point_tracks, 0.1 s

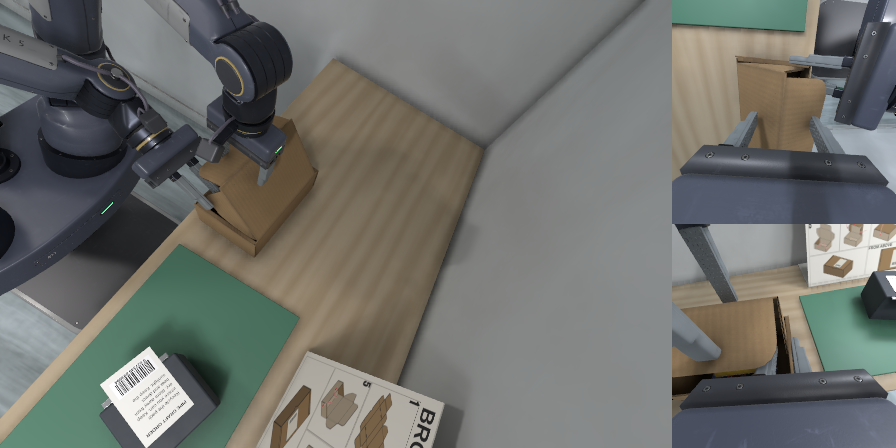R -227 -48 580, 56 70 43, -54 71 -45, 20. L -164 -106 561, -31 35 88, -80 -60 -4, 75. Base. Camera 1461, 24 -41 -88
0: (158.5, 143.8, 0.528)
1: (218.8, 189.9, 0.589)
2: (203.2, 204.4, 0.571)
10: (247.0, 119.7, 0.455)
11: (220.5, 146.9, 0.559)
12: (264.3, 179.3, 0.563)
base: (0.000, 0.000, 0.000)

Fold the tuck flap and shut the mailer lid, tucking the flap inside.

0: (159.0, 143.8, 0.529)
1: (219.8, 189.1, 0.591)
2: (202.7, 205.1, 0.571)
10: (247.0, 120.2, 0.456)
11: (220.9, 147.8, 0.559)
12: (264.6, 179.8, 0.563)
